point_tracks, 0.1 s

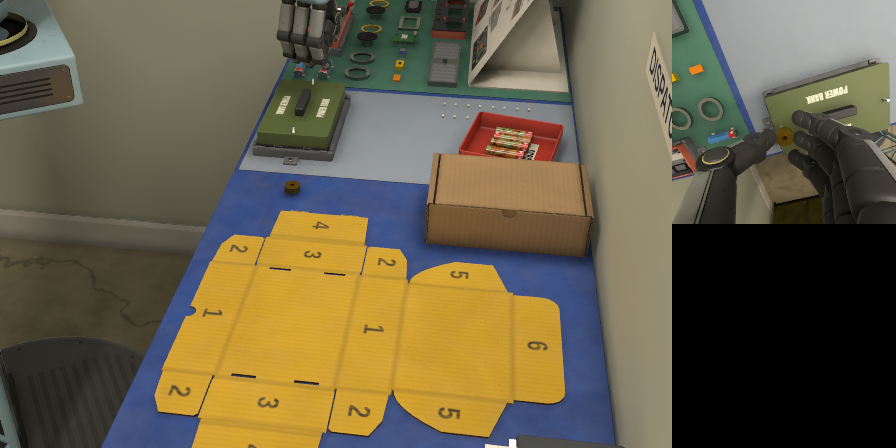R -37 -312 1654, 1 83 56, -47 50 -73, 21, tips 0 -22 176, 30 18 178, 0 22 179, -30 18 178. Base. Camera 1610, 0 -82 -57
0: (313.4, -14.4, 1.587)
1: (320.4, 46.1, 1.669)
2: (309.1, 54.4, 1.639)
3: (0.000, -0.022, 0.176)
4: (0.030, 0.018, 0.178)
5: (0.000, 0.022, 0.179)
6: (-0.030, 0.018, 0.178)
base: (0.000, 0.000, 0.000)

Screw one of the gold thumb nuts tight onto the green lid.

0: (308.9, -15.9, 1.593)
1: (313.5, 45.8, 1.670)
2: (307.7, 51.2, 1.650)
3: (0.000, -0.019, 0.175)
4: (0.030, 0.019, 0.177)
5: (0.000, 0.018, 0.177)
6: (-0.030, 0.017, 0.178)
